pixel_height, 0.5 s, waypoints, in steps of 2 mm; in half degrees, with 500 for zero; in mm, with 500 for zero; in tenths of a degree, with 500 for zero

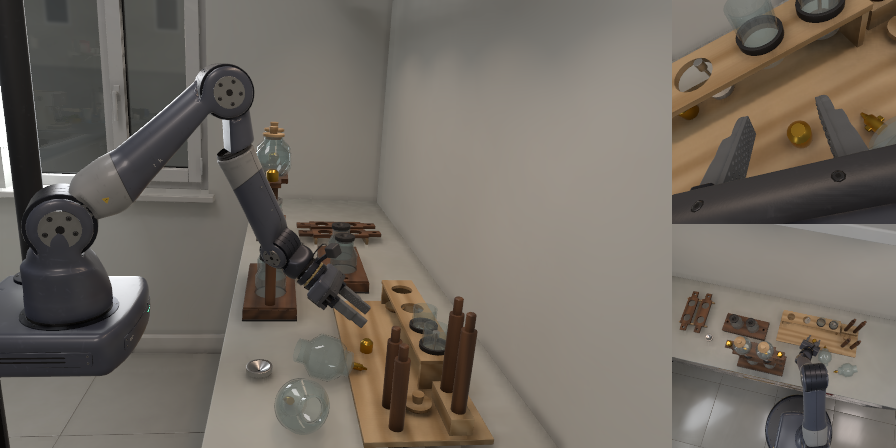R 82 484 993, 81 57 -15, -17 -1 -98, 56. Base. Camera 1399, 2 28 96, 100 -5 0

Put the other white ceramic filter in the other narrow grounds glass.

R374311444499471476500 B500500500
